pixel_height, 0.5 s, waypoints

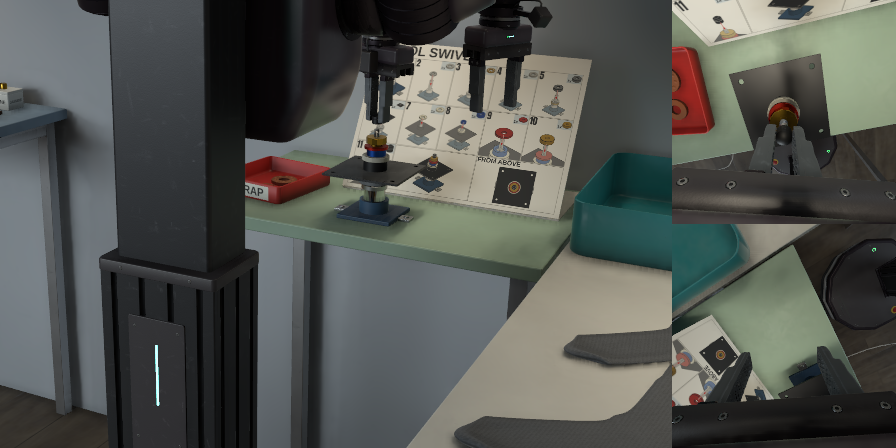R 260 328 1615, 0 100 -1, -77 0 -64, 70. L 82 378 1729, 0 100 0, 74 0 -68, 17. Base. Camera 560, 1 32 95, 100 -3 0

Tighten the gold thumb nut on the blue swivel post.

R493101231 L376127158500499500483 B500500500
